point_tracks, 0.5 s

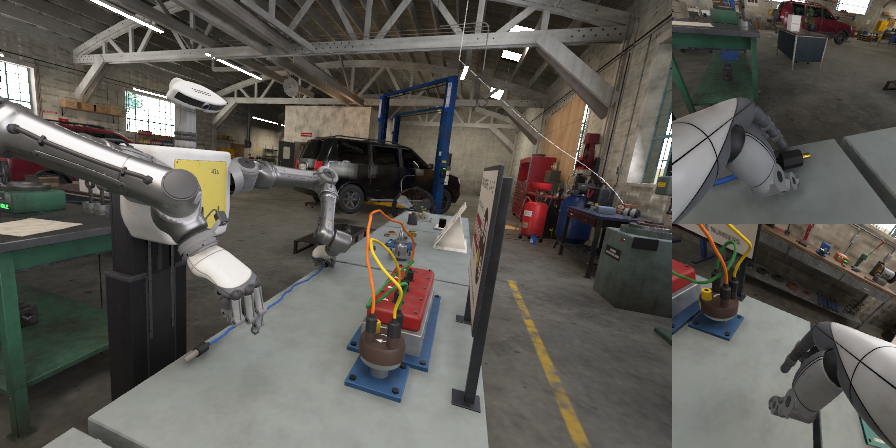R -167 177 597, 2 94 35, 86 16 -48, 22, tips 14 24 134, 17 78 135, 7 47 80, -11 43 71. L -44 176 1467, 17 67 73, 93 14 -34, 23, tips 14 -24 134, 16 -78 135, 7 -47 80, -11 -44 71. Base. Camera 461, 8 -98 -18
0: (233.9, 261.6, 0.555)
1: (234.2, 317.5, 0.607)
2: (251.1, 324.6, 0.587)
3: (0.014, 0.024, 0.134)
4: (0.017, 0.078, 0.135)
5: (0.007, 0.047, 0.080)
6: (-0.011, 0.043, 0.071)
10: (319.7, 246.0, 1.380)
11: (329.6, 263.5, 1.459)
12: (320.8, 261.8, 1.474)
13: (0.014, -0.024, 0.134)
14: (0.016, -0.078, 0.135)
15: (0.007, -0.047, 0.080)
16: (-0.011, -0.044, 0.071)
base: (0.000, 0.000, 0.000)

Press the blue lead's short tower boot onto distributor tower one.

0: (233.9, 261.7, 0.555)
1: (234.2, 317.5, 0.607)
2: (251.2, 324.7, 0.587)
3: (0.015, 0.024, 0.134)
4: (0.017, 0.077, 0.135)
5: (0.006, 0.047, 0.079)
10: (319.7, 246.1, 1.379)
11: (328.8, 263.5, 1.460)
12: (321.5, 262.1, 1.472)
13: (0.015, -0.029, 0.134)
14: (0.016, -0.073, 0.135)
